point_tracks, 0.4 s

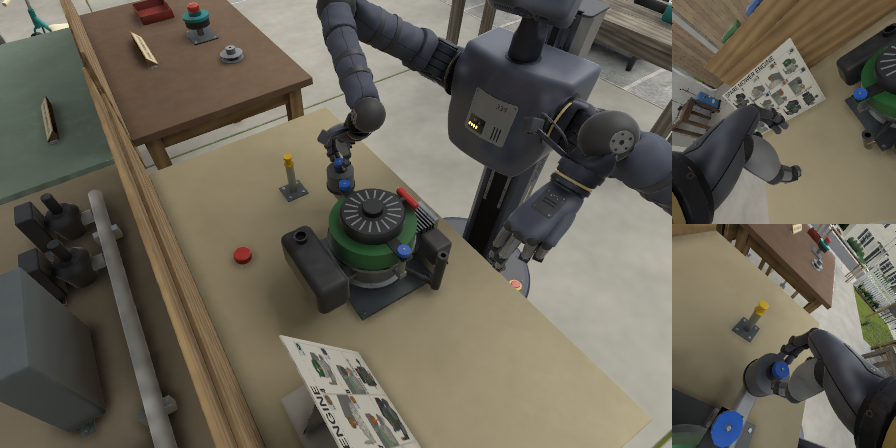R 10 -165 1055, 5 65 76, -53 -63 57, 33, tips 14 23 124, 24 71 126, 6 71 125, -10 41 60, -22 41 55. L 303 44 688, 5 64 77, 79 -49 36, 63, tips 15 -8 124, 24 -85 125, 6 -85 125, -10 -40 66, -21 -39 60. Base. Camera 1639, -4 -65 -76
0: (336.7, 122.0, 0.964)
1: (344.3, 165.9, 1.040)
2: (333.5, 154.9, 1.070)
3: (0.014, 0.023, 0.124)
4: (0.024, 0.071, 0.126)
5: (0.006, 0.071, 0.125)
6: (-0.010, 0.041, 0.060)
7: (-0.022, 0.041, 0.055)
10: (534.9, 200.9, 0.596)
11: (526.4, 236.6, 0.703)
12: (495.9, 261.5, 0.673)
13: (0.015, -0.008, 0.124)
14: (0.024, -0.085, 0.125)
15: (0.006, -0.085, 0.125)
16: (-0.010, -0.040, 0.066)
17: (-0.021, -0.039, 0.060)
base: (0.000, 0.000, 0.000)

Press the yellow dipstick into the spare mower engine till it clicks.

0: (337.0, 120.8, 0.962)
1: (346.9, 163.1, 1.042)
2: (330.8, 155.5, 1.065)
4: (0.024, 0.072, 0.126)
5: (0.007, 0.071, 0.125)
6: (-0.010, 0.039, 0.064)
7: (-0.021, 0.039, 0.059)
10: (534.8, 200.9, 0.596)
11: (526.3, 236.7, 0.703)
12: (495.8, 261.5, 0.673)
14: (0.024, -0.086, 0.125)
15: (0.006, -0.086, 0.125)
17: (-0.021, -0.039, 0.059)
